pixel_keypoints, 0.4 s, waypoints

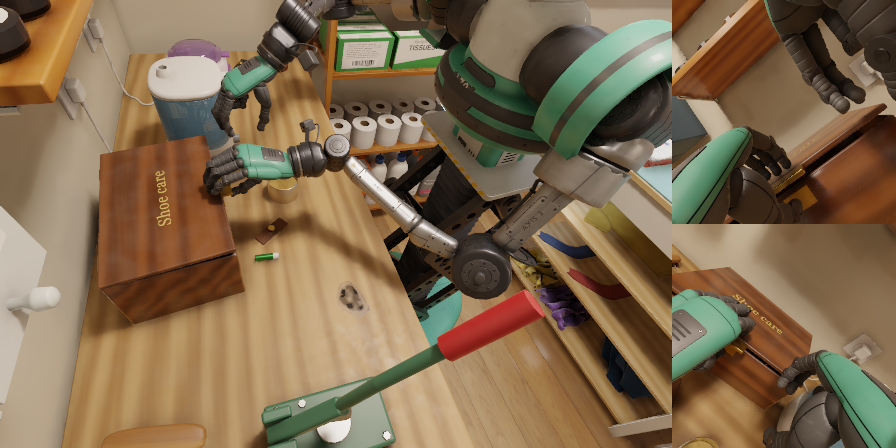R -185 -199 690, -17 66 73, -89 22 -40, 48, tips 15 16 124, 23 78 125, 7 78 125, -10 40 66, -21 39 60. L -214 -74 641, -76 54 36, 60 34 73, 36, tips 15 -21 124, 21 -72 125, 4 -72 125, -13 -73 122, -27 -75 109. Base. Camera 614, 10 -62 -78

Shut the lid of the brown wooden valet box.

R407267499t500500500i500500500m500500500r500500500l500500500 L431385510399452505377436512t500500500i500500500m500500500r500500500l500500500 B500500500
